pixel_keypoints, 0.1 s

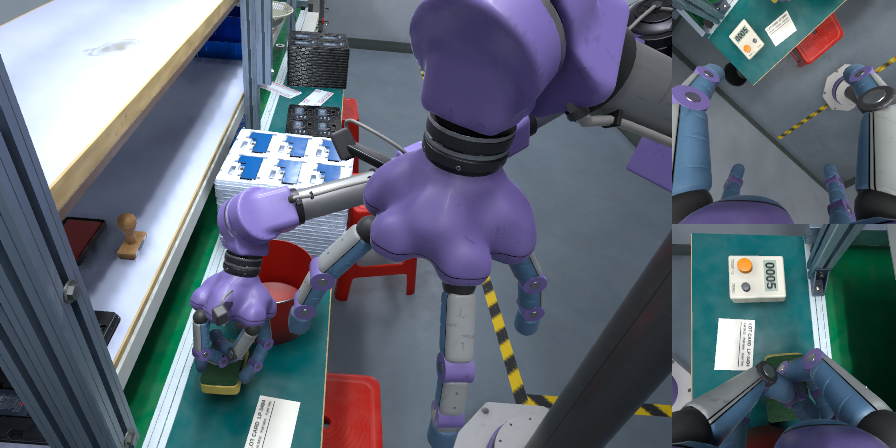R -189 251 769, -21 97 12, -69 -24 68, 0, tips 0 37 113, -21 1 135, 1 54 179, -47 -1 180. L 76 91 447, -8 78 62, -5 -63 78, 195, tips 0 110 179, 110 0 179, 0 -110 179, -110 0 179. Camera 778, 8 -78 -62

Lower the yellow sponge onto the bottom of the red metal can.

R396590472387701470379694471t500497508i493499485m499498500r502502500 L606494500
